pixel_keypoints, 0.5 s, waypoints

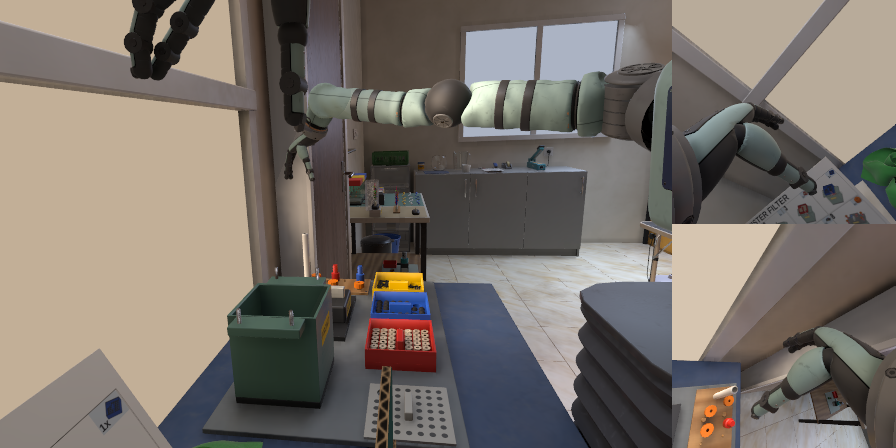R -92 -122 1042, 4 98 21, -66 -14 74, 81, tips 13 -10 103, 20 89 104, 5 90 105. L -73 -89 262, -30 92 26, 94 33 -7, 81, tips 13 10 103, 18 -89 104, 3 -90 105. Base. Camera 413, -4 -98 -22

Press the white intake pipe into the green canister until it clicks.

R461378508476451508453446507t500500500i500500500m500500500 L435077500 B500500500
